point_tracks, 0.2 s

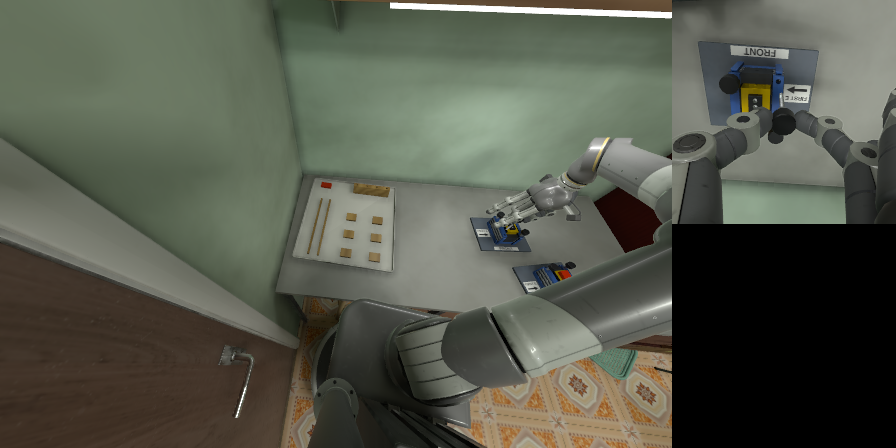R 656 -21 792, -5 53 85, -100 -3 -4, 17, tips 0 -22 175, 30 103 173, 0 19 177, -30 98 175. Base. Camera 835, 0 -53 -85
0: (549.9, 195.6, 0.690)
1: (525.8, 217.3, 0.792)
2: (515.6, 217.0, 0.791)
3: (0.000, -0.022, 0.175)
4: (0.030, 0.103, 0.173)
5: (0.000, 0.019, 0.177)
6: (-0.030, 0.098, 0.175)
base: (0.000, 0.000, 0.000)

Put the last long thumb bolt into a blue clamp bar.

0: (548.3, 197.3, 0.697)
1: (522.9, 218.5, 0.799)
2: (516.7, 218.4, 0.798)
3: (0.000, 0.000, 0.166)
4: (0.030, 0.109, 0.169)
5: (0.000, -0.015, 0.160)
6: (-0.030, 0.098, 0.176)
